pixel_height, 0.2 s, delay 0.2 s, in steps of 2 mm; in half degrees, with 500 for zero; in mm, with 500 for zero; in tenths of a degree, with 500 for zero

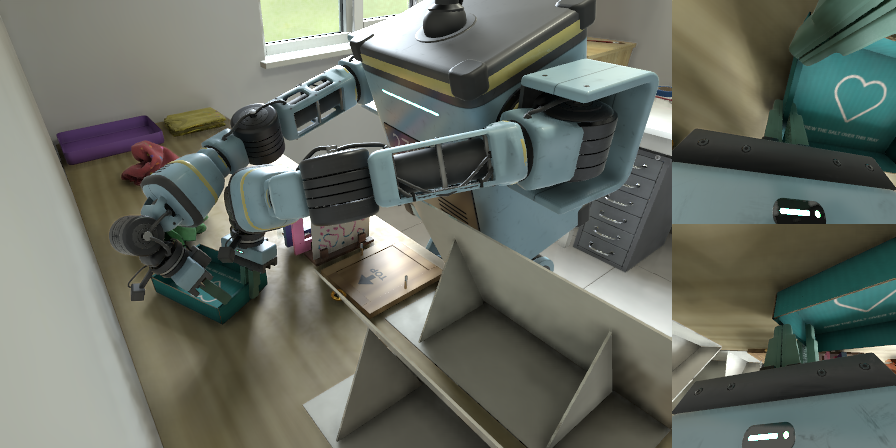R -244 576 652, 53 83 17, -58 20 79, 0. L -204 616 713, -8 99 -12, -85 0 52, 6. Base. Camera 1434, -2 54 84, 100 4 0

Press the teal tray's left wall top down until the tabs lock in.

R221297428500500500505 L249290409500500500501 B500500500
